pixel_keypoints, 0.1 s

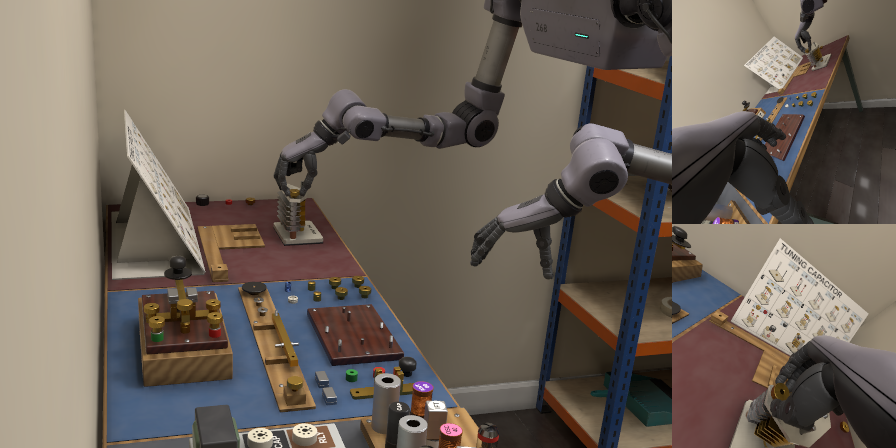R -95 -78 1920, -10 94 33, -99 -6 -11, 18, tips 15 31 124, 22 64 126, 5 63 125, -12 41 57, -27 38 53. L 302 67 1412, -10 93 36, 90 23 -36, 96, tips 15 12 123, 26 -105 124, 5 -106 125, -16 -106 122, -40 -102 103. Base. Camera 721, 5 -94 -34

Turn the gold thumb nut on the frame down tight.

R463374498463450497453447502t501510497i499491497m500494497r500500500l500501498 L688459500709570500643545500 B500500500
